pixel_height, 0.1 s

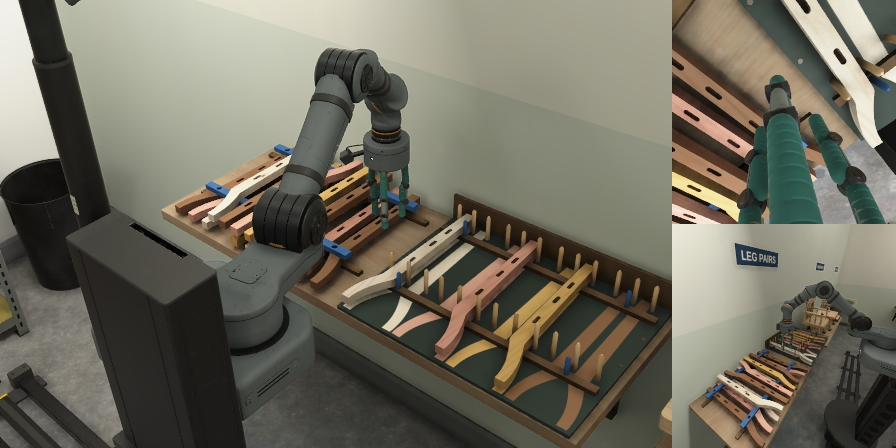R 65 1038 1516, 0 100 -1, 74 -1 -67, 55. Base. Camera 1159, -3 57 82, 100 5 0

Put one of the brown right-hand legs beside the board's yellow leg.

R365204119501500500500
